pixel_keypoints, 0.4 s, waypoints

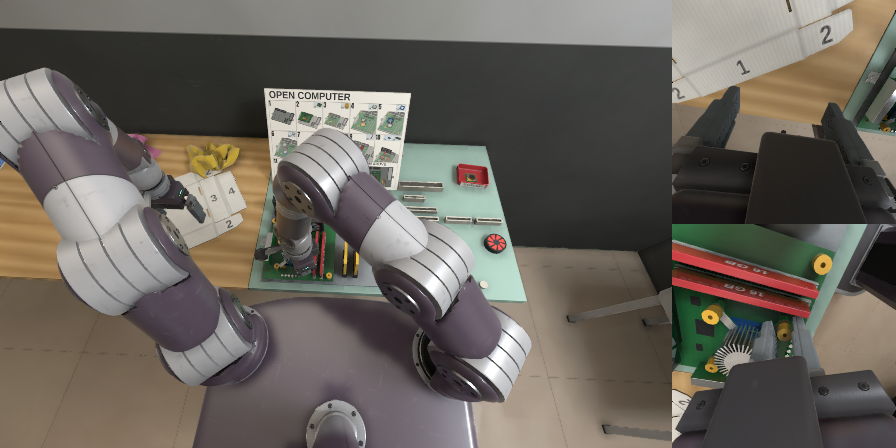R -89 117 801, 1 48 87, 40 80 -45, 21. L -401 -21 754, 0 48 88, 100 5 -2, 94. Base. Camera 803, 0 -48 -88

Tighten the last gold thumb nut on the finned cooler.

R462535502460560493475565509 L321446500 B500500500
